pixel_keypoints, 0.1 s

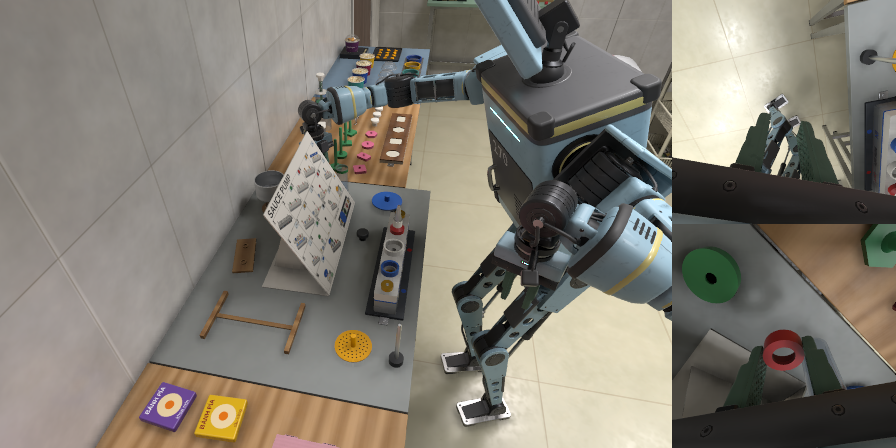R -50 -188 1537, 17 85 51, 73 -45 52, 37. L 337 136 818, 3 77 64, -79 -38 48, 29. Base. Camera 916, -3 -77 -64

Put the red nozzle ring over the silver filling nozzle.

R478346491481399493491392490 L695537500
